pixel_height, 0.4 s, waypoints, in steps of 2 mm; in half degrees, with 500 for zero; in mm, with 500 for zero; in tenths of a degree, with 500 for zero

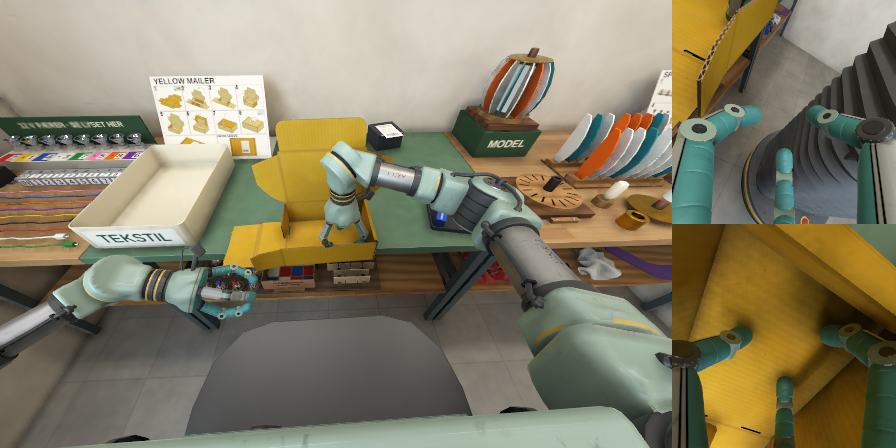R 16 494 401, 0 100 1, 11 1 -99, 67, tips 0 -42 146, 39 24 145, -32 19 145. L -194 473 223, 90 42 9, 41 -77 -49, 50, tips 0 33 147, 28 -17 147, -29 -16 147. Base. Camera 1330, 0 74 68, 100 0 0

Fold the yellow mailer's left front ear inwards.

R341241410499499500501t500499501i497497502m496501502 L250291429500500500501t500500500i501501500m500500500 B500500500
